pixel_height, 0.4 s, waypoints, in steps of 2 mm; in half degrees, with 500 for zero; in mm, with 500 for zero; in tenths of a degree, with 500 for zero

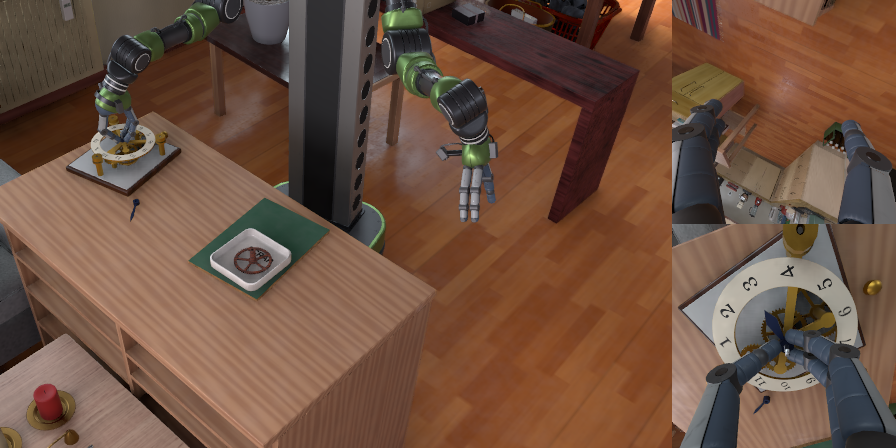R -517 1190 1644, 3 100 3, 80 -4 60, 4, tips 0 -11 144, 12 10 145, -12 10 146. L 349 1016 1205, 15 88 -45, 49 33 81, 126, tips 0 75 145, 12 -74 147, -12 -74 147. Base. Camera 2073, 3 67 74, 100 -4 0

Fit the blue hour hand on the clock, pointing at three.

R120135441500500500506t500496500i500502500m500502500 L479205528500500500500 B500500500
